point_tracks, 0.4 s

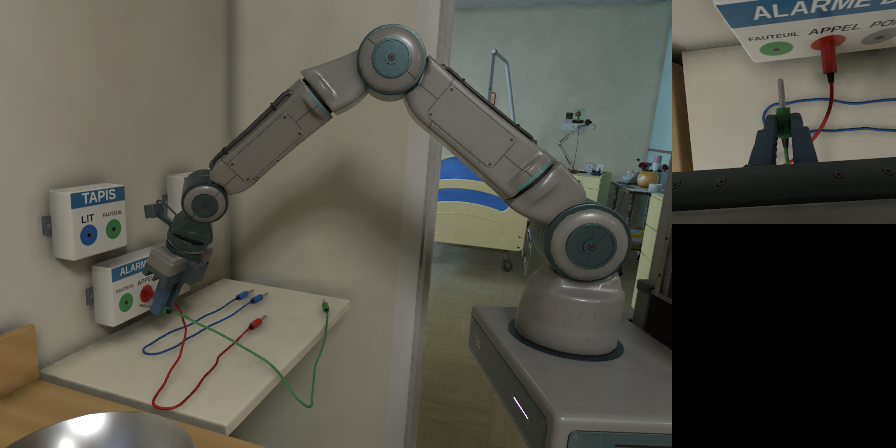R -304 142 852, -43 84 34, 37 -18 91, 13. Base. Camera 408, 5 -98 -20
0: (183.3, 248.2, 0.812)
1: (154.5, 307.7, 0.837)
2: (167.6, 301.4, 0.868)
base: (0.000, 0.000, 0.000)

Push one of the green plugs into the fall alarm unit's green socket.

0: (179.5, 248.2, 0.815)
1: (153.1, 306.3, 0.846)
2: (161.1, 302.5, 0.864)
